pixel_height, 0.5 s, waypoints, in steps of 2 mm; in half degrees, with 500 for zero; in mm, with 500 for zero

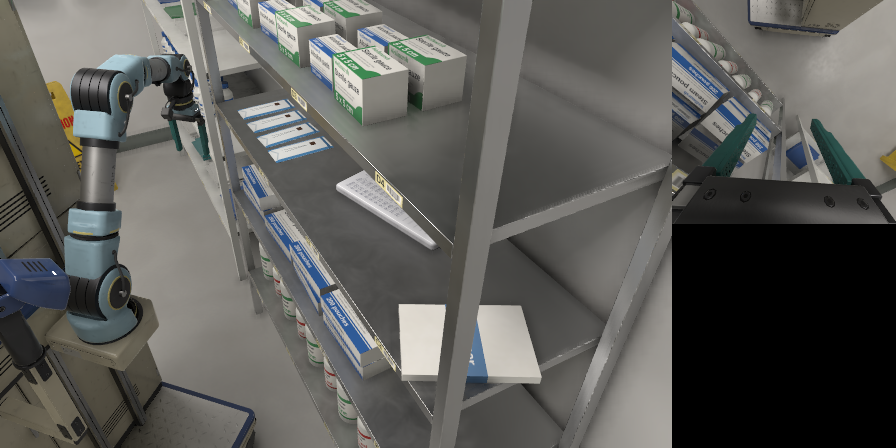R -450 778 1375, 0 100 0, -94 0 34, 80. Camera 1664, -3 62 79, 100 4 0

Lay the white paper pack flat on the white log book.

R196168409
